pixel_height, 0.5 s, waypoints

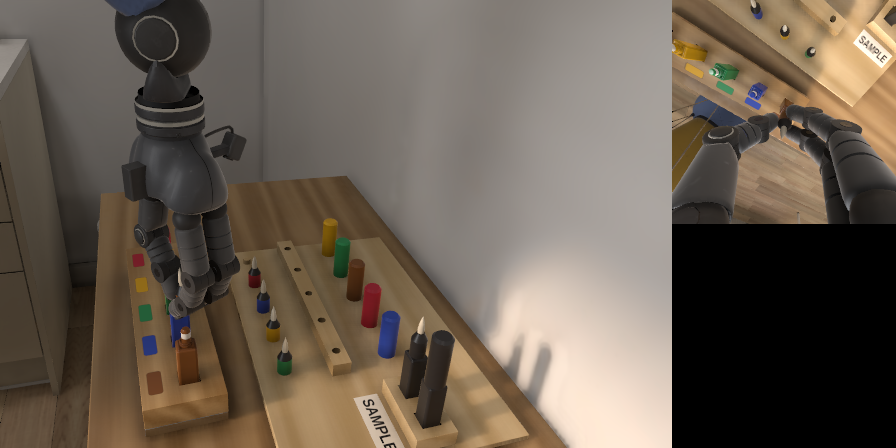R -137 361 505, 0 100 1, 75 1 -67, 7, tips 0 -18 178, 15 12 178, -15 12 178. Camera 517, 3 47 88, 100 -6 0

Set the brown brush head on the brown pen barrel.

R180297150499493500493t500502499i500498499m500499499
